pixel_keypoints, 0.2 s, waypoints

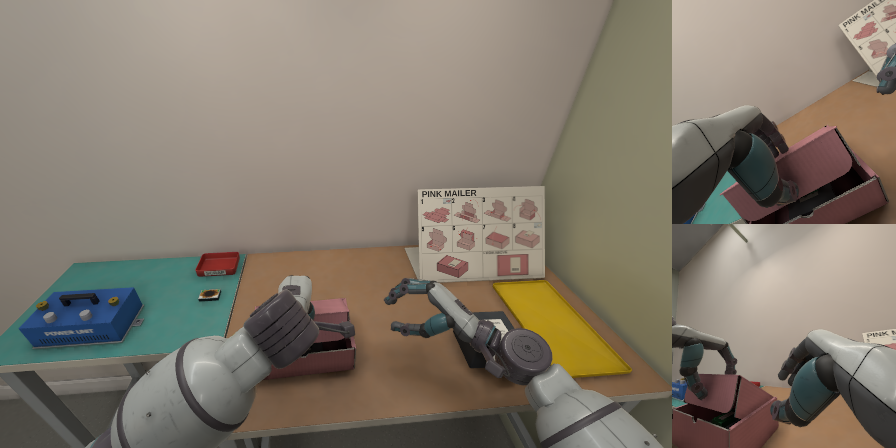R 137 199 692, -84 28 47, -15 -95 28, 37, tips 22 26 153, 30 83 155, 6 83 155. L -77 211 682, -3 67 74, 13 74 -66, 51, tips 21 -19 153, 29 -88 153, 6 -92 154. Base. Head 9 32. Camera 686, 0 -85 -53

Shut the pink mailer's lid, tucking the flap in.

R625625477573649494569617488t500507500i500497499m500498499 L462615501466666519464630500t500493500i500498501m500499500 B500500500
